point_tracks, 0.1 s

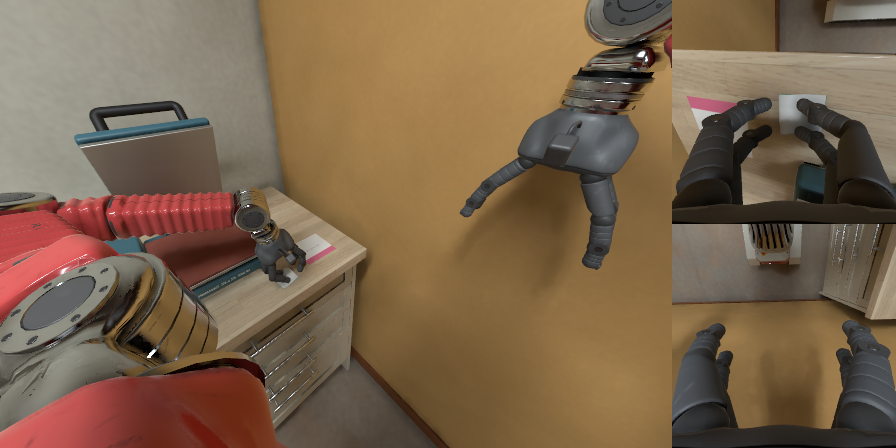R 268 2 333, 0 82 58, -67 -43 60, 126, tips 18 -74 147, 18 74 147, -18 74 147, -18 -74 147. L -130 129 664, 20 68 71, -71 60 -37, 27, tips 18 21 146, 18 -22 147, -18 -22 147, -18 21 146. Camera 1421, 0 -82 -58
0: (575.4, 136.4, 0.264)
1: (594.6, 249.9, 0.289)
2: (472.2, 204.4, 0.377)
3: (0.018, -0.074, 0.147)
4: (0.018, 0.074, 0.147)
5: (-0.018, 0.074, 0.147)
6: (-0.018, -0.074, 0.147)
10: (271.8, 242.5, 0.580)
11: (282.0, 274.7, 0.656)
12: (295.1, 263.5, 0.673)
13: (0.018, 0.021, 0.146)
14: (0.018, -0.022, 0.147)
15: (-0.018, -0.022, 0.147)
16: (-0.018, 0.021, 0.146)

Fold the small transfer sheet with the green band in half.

0: (575.5, 136.1, 0.264)
1: (594.8, 249.7, 0.289)
2: (472.3, 204.1, 0.377)
10: (266.8, 246.3, 0.574)
11: (281.4, 275.8, 0.656)
12: (294.2, 263.3, 0.670)
13: (0.018, 0.022, 0.147)
14: (0.018, -0.022, 0.146)
16: (-0.018, 0.022, 0.146)
